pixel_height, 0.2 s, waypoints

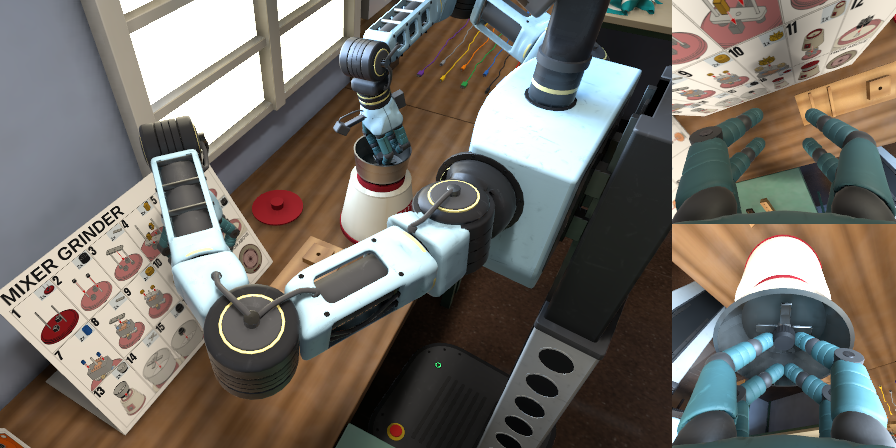R 106 615 829, 26 96 12, -42 0 91, 18, tips 18 -17 131, 19 17 131, -19 7 127, -19 -7 127. L -217 614 545, 1 100 0, 76 0 65, 43, tips 19 30 131, 19 -30 131, -19 -29 131, -19 30 131. Base. Camera 815, 0 70 71, 100 0 0

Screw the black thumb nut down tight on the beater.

R390153200500566500486t500507498i500488496m500500501r500500501 L203255200500501501501t500500500i500501500m500501500r500499500 B500501500
